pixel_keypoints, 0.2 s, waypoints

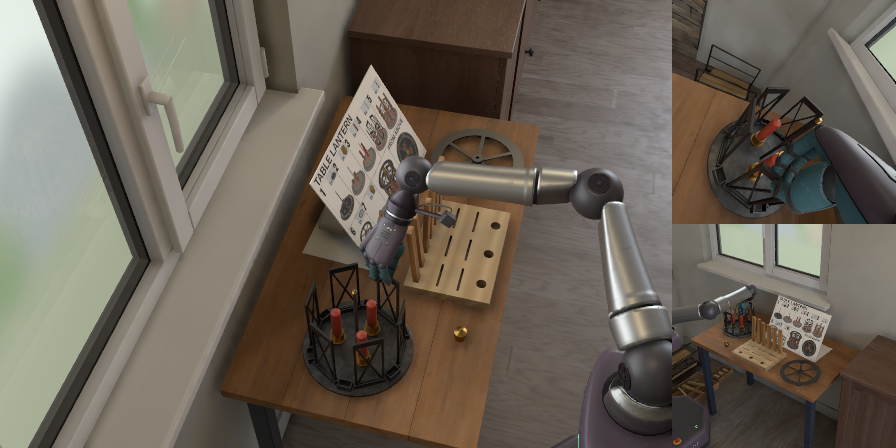R 108 110 1799, 4 63 77, -63 62 -47, 0, tips 16 38 124, 24 54 126, 6 52 125, -10 43 56, -22 42 51. Base. Camera 1631, -5 -64 -77

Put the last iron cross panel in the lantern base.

R550524500551572499548578501t500507498i499497499m500496498r500500500l501499501 B500500500
